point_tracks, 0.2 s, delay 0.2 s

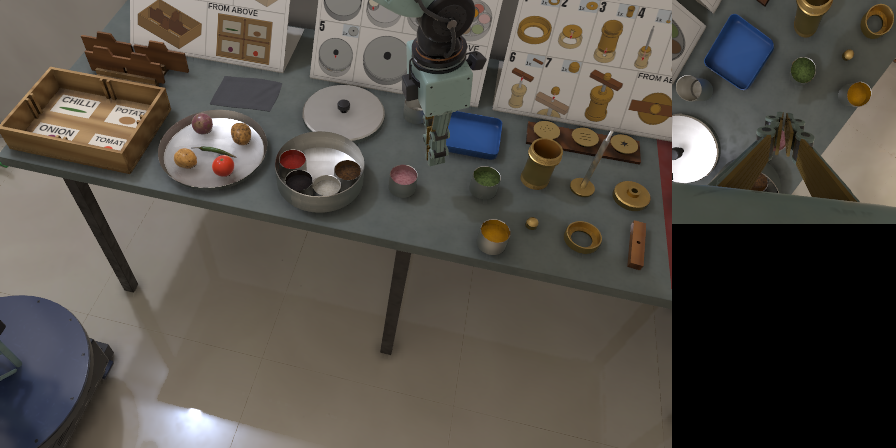R 198 -142 1170, 11 57 81, 21 78 -58, 5. Base. Camera 955, 1 -60 -80
0: (435.9, 108.0, 1.072)
1: (432.3, 147.6, 1.177)
2: (436.2, 156.5, 1.162)
base: (0.000, 0.000, 0.000)

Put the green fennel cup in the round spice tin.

0: (477.7, 113.5, 1.074)
1: (477.0, 150.7, 1.179)
2: (481.6, 160.5, 1.162)
